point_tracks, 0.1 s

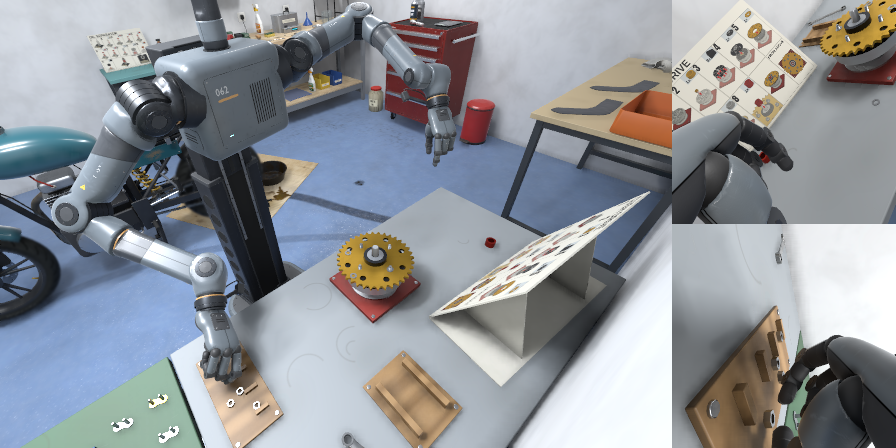R -250 318 646, -28 96 6, 71 24 -66, 9, tips 17 29 108, 26 64 109, 6 44 75, -13 40 66. L 299 -210 952, 6 75 65, -18 -64 75, 36, tips 17 -10 124, 27 -82 125, 6 -44 75, -13 -40 67. Base. Camera 668, -6 -75 -66
0: (229.3, 322.0, 0.639)
1: (211.2, 372.6, 0.655)
2: (217.6, 380.5, 0.637)
3: (0.017, 0.029, 0.108)
4: (0.026, 0.064, 0.109)
5: (0.006, 0.044, 0.075)
6: (-0.013, 0.040, 0.066)
10: (439.3, 115.9, 0.873)
11: (429.3, 150.1, 0.973)
12: (436.8, 158.8, 0.931)
13: (0.017, -0.010, 0.124)
14: (0.027, -0.082, 0.125)
15: (0.006, -0.044, 0.075)
16: (-0.013, -0.040, 0.067)
base: (0.000, 0.000, 0.000)

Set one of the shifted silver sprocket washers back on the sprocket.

0: (230.2, 312.1, 0.623)
1: (212.5, 363.5, 0.642)
2: (219.0, 371.7, 0.622)
3: (0.017, 0.028, 0.108)
5: (0.006, 0.044, 0.074)
10: (439.3, 115.8, 0.873)
11: (429.2, 150.1, 0.973)
12: (436.7, 158.7, 0.931)
13: (0.016, -0.010, 0.124)
14: (0.026, -0.082, 0.125)
